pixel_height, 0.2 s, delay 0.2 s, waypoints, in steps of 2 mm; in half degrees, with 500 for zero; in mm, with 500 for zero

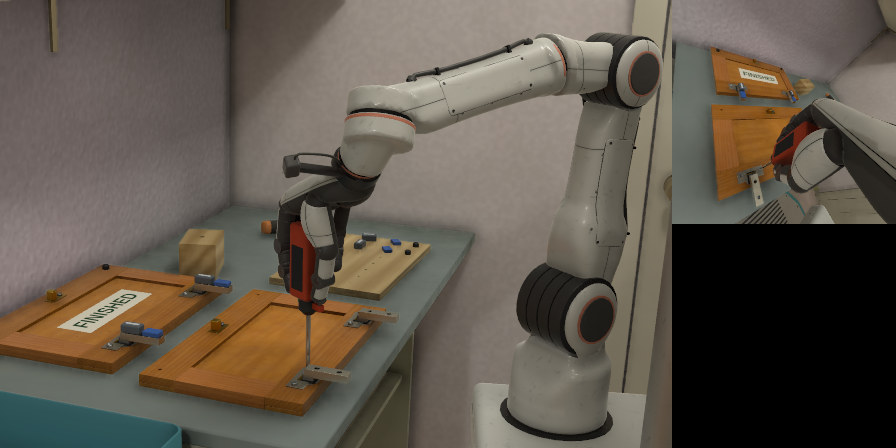R -28 439 1274, -3 100 1, -48 -2 88, 36, tips 15 40 175, 30 95 178, 6 100 178, -18 90 173, -39 93 155. Camera 1391, 1 26 96, 100 -3 0

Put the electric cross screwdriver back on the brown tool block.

R305280479500498500484t505534488i499479494m500485496r500501500l500500500
